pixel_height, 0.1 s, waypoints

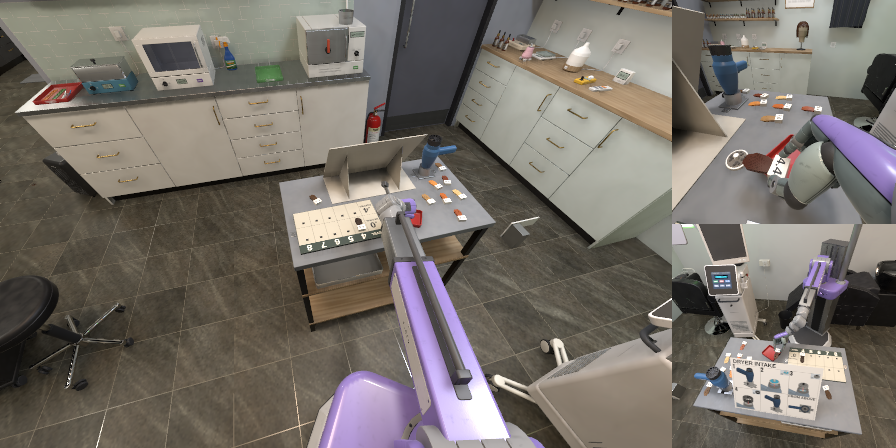R 263 741 712, -9 80 59, 99 0 15, 9, tips 15 26 122, 16 66 123, 7 33 70, -8 29 64, -17 31 57. Base. Head 20 50. Camera 818, 0 77 64, 100 0 0

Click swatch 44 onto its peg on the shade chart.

R384205077500494500491t506540480i508457479m500500500r500500498l501500501 B500499500 E497500
